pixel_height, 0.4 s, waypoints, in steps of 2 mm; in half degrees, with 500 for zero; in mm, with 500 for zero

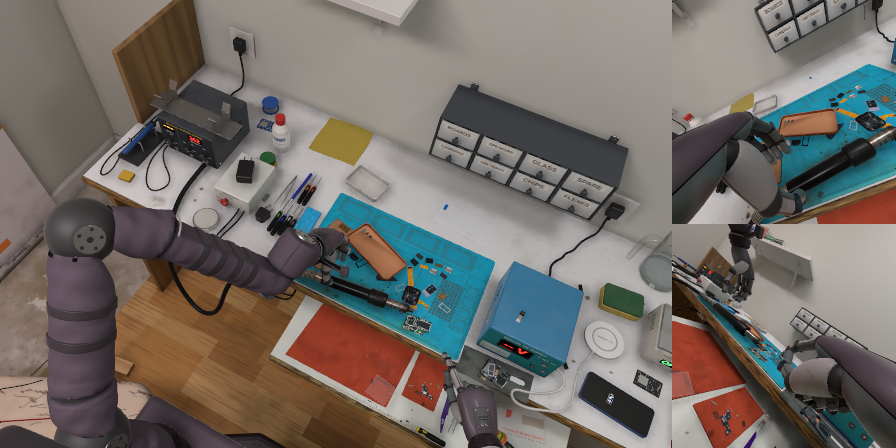R 321 1122 304, -3 82 57, -5 -57 82, 0, tips 35 89 106, 29 118 140, 6 32 67, -9 29 61, -21 30 56. L 59 1060 565, 16 99 -6, -37 0 -93, 53, tips 15 -8 140, 21 -76 140, 4 -76 140, -13 -77 136, -28 -79 121. Camera 1932, 5 84 54, 100 -6 0

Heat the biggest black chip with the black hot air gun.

R451390405t500500500m500500500r500500500l500500501 L333278408500500500492t500495500i500504500m500503500r500505500l500506500
